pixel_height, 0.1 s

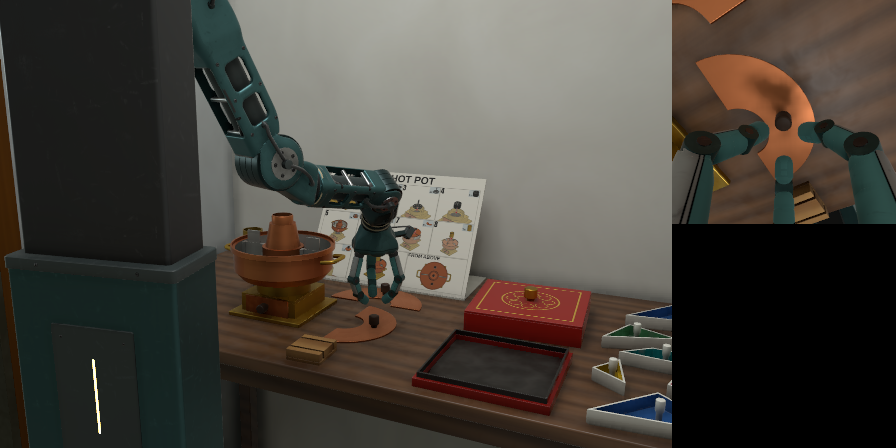R 78 467 1346, 0 100 0, 9 0 -100, 33, tips 0 -25 153, 21 12 153, -21 12 153. Base. Camera 542, 0 23 97, 100 0 0

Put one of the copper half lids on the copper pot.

R374294076500500500501t500500500i500500500m500500500 B500500500
